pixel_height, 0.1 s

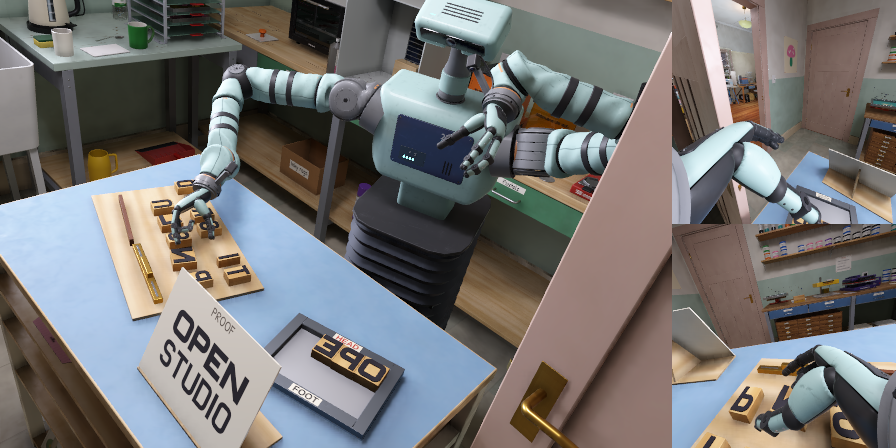R -198 695 939, 36 57 -74, -90 0 -44, 39, tips 13 4 105, 13 75 106, 6 37 63. L 251 358 794, -69 69 -22, -22 10 97, 81, tips 13 10 103, 18 -89 104, 3 -89 105. Base. Camera 771, 8 55 83, 99 -15 0

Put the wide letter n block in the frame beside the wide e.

R182232069500507500499t500500500i500500500m500500500 L453154413500500500500 B500500500
